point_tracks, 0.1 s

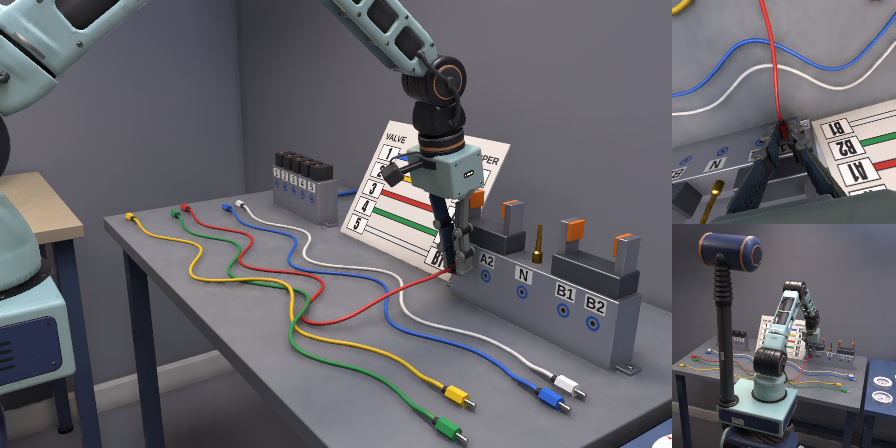R 185 53 967, 19 88 43, -55 -26 79, 15. Base. Camera 422, 0 -95 -31
0: (446.6, 186.6, 0.916)
1: (464.0, 261.5, 0.953)
2: (447.9, 254.3, 0.981)
base: (0.000, 0.000, 0.000)

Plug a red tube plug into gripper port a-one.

0: (448.6, 186.9, 0.917)
1: (463.8, 259.4, 0.961)
2: (454.6, 255.4, 0.977)
